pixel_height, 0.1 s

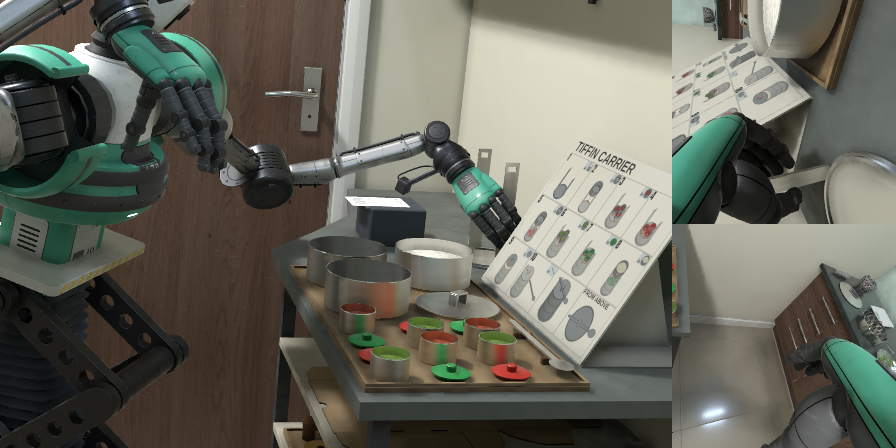R -163 223 1224, -1 100 1, 89 1 -46, 96, tips 15 -12 123, 21 106 124, 4 106 125, -13 107 122, -28 104 102. L 341 475 1979, 67 74 6, -5 -4 100, 20, tips 15 -29 124, 21 -64 125, 4 -64 125, -12 -65 121, -27 -67 110. Base. Camera 535, 2 23 97, 100 -8 0

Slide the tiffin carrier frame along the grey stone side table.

R171150311i500500500r500500500 L500238060500500500495t500497500i500504500m500504500r500503500l500505500
